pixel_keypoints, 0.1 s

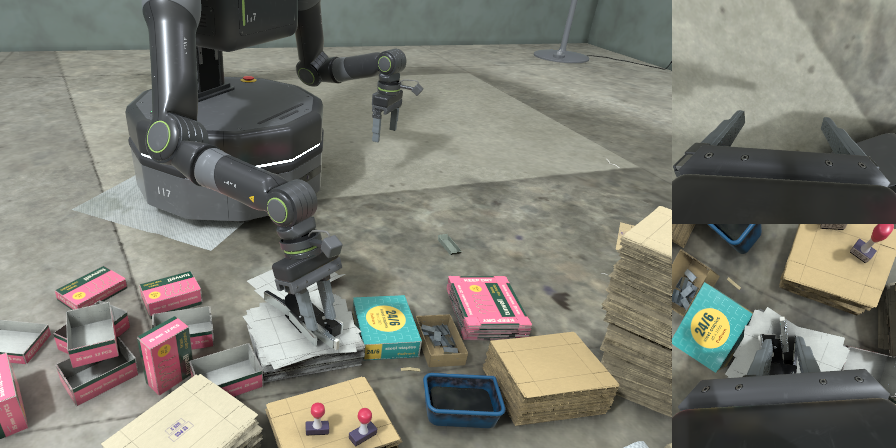R -27 162 907, 22 94 26, -71 34 -62, 33. L 148 -279 1586, -4 86 51, -50 42 -76, 110. Camera 696, 4 -86 -51

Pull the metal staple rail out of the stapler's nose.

R474546484501634485479654484 L551303500538371500556353500
